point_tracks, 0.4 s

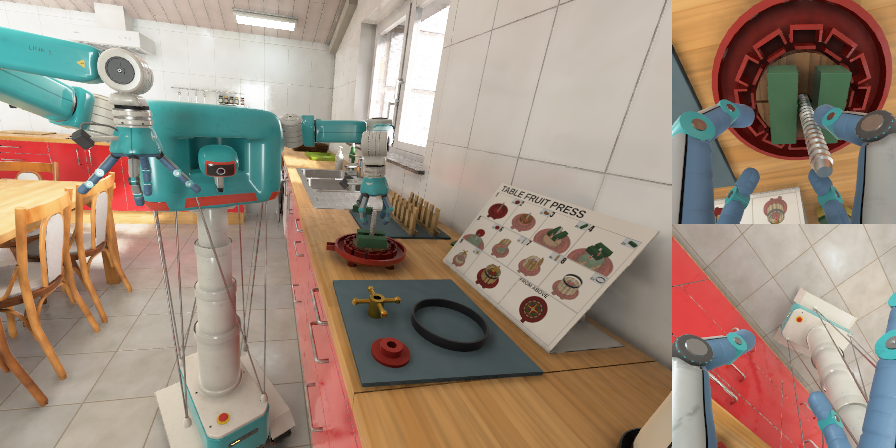R -371 -57 604, -7 94 32, -34 -32 88, 62, tips 0 -38 123, 95 0 110, 0 38 123, -95 0 110. L 113 -18 928, 3 93 35, -71 -23 67, 63, tips 0 39 123, 38 0 123, 0 -38 123, -38 0 123. Base. Camera 416, 8 -94 -32
0: (134.1, 128.9, 0.566)
1: (138.2, 199.1, 0.568)
2: (146.8, 188.8, 0.641)
3: (0.000, -0.038, 0.123)
4: (0.095, 0.000, 0.110)
5: (0.000, 0.038, 0.123)
6: (-0.095, 0.000, 0.110)
10: (373.9, 176.9, 0.886)
11: (362.5, 213.9, 0.956)
12: (384.6, 220.1, 0.900)
13: (0.000, 0.039, 0.123)
14: (0.038, 0.000, 0.123)
15: (0.000, -0.038, 0.123)
16: (-0.038, 0.000, 0.123)
base: (0.000, 0.000, 0.000)

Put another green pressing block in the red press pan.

0: (134.0, 128.9, 0.566)
1: (138.1, 199.1, 0.568)
2: (146.7, 188.8, 0.641)
3: (0.000, -0.037, 0.123)
4: (0.096, 0.000, 0.109)
6: (-0.097, 0.000, 0.108)
10: (374.9, 161.3, 0.919)
11: (360.0, 198.2, 0.986)
12: (387.5, 202.6, 0.941)
13: (0.000, 0.042, 0.123)
14: (0.043, 0.000, 0.123)
15: (0.000, -0.043, 0.123)
16: (-0.043, 0.000, 0.123)
base: (0.000, 0.000, -0.001)
